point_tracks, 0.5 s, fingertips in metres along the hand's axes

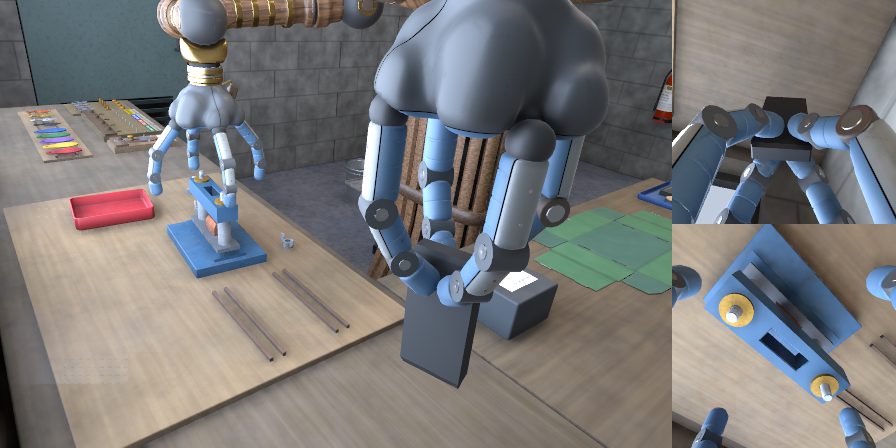R -240 -87 912, -7 89 44, 54 41 -74, 179, tips 0 -100 179, 100 0 179, 0 99 179, -99 0 179. L 80 31 335, -7 89 45, 99 -1 16, 17, tips 0 19 178, 17 3 177, -4 -18 178, -19 -4 177. Base. Camera 1362, 7 -90 -44
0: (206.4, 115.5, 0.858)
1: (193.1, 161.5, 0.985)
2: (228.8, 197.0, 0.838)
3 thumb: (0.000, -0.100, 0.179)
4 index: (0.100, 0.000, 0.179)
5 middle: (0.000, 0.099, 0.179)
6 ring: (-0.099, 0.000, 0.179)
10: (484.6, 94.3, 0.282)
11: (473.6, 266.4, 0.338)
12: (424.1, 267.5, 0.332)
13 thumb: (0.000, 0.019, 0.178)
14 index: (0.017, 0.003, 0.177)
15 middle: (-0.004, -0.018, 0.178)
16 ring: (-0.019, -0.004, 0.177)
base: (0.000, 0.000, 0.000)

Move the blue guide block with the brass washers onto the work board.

0: (207.6, 131.5, 0.872)
1: (196.7, 177.8, 0.988)
2: (226.9, 208.6, 0.861)
3 thumb: (0.000, -0.090, 0.179)
4 index: (0.079, 0.000, 0.179)
5 middle: (0.000, 0.084, 0.179)
6 ring: (-0.077, 0.000, 0.179)
10: (485.5, 90.7, 0.281)
11: (464.4, 264.1, 0.336)
12: (434.8, 264.7, 0.333)
13 thumb: (-0.003, 0.003, 0.168)
14 index: (0.002, -0.011, 0.168)
15 middle: (0.010, 0.001, 0.167)
16 ring: (-0.002, 0.011, 0.166)
